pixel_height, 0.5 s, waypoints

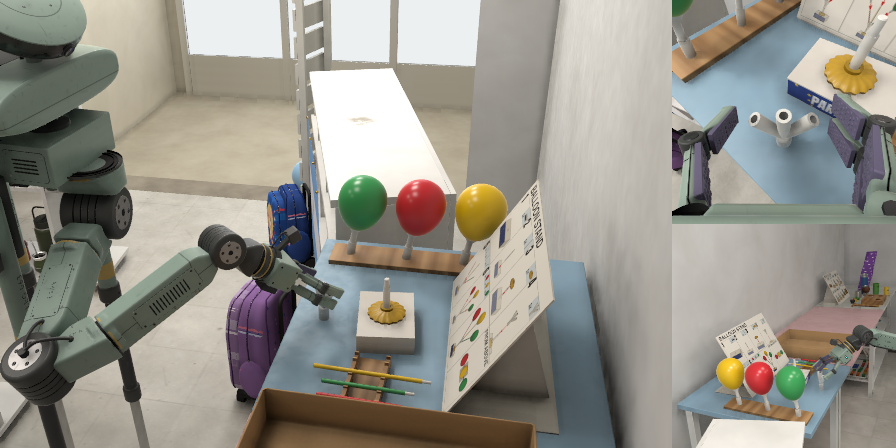R -42 796 1186, 70 60 38, 47 1 -88, 92. Base. Camera 877, -1 48 87, 100 2 0

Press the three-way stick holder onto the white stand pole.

R323285078500501500450
